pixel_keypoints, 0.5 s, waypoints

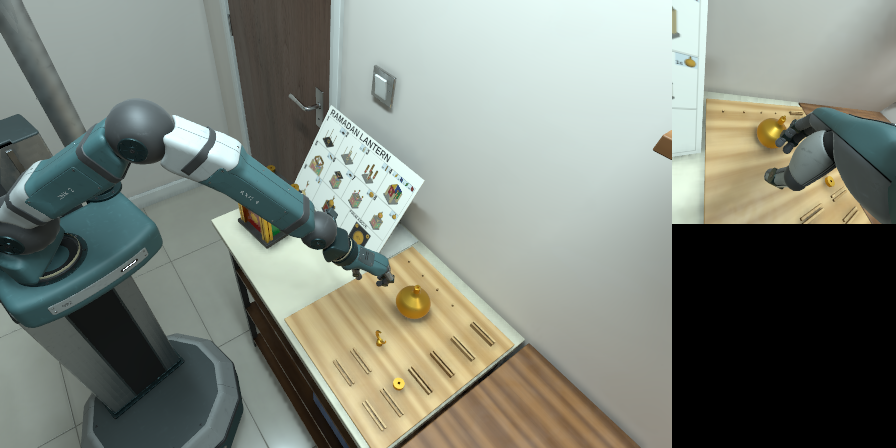R 81 128 984, 1 53 84, 98 16 -11, 35, tips 15 22 125, 24 72 126, 6 72 125. Base. Camera 943, 3 -68 -73

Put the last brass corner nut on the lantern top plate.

R554605460538634462559642460t500500500i500500500m500500500 B500500500
